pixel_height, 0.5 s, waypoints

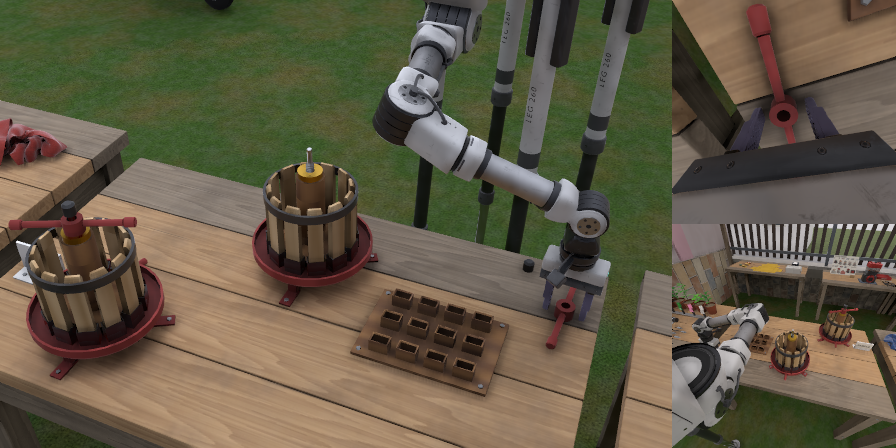R 428 996 1002, 0 100 0, -89 0 46, 57. Base. Camera 1016, 0 62 78, 100 1 0

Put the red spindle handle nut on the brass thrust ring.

R564307021500500500443 B500500500
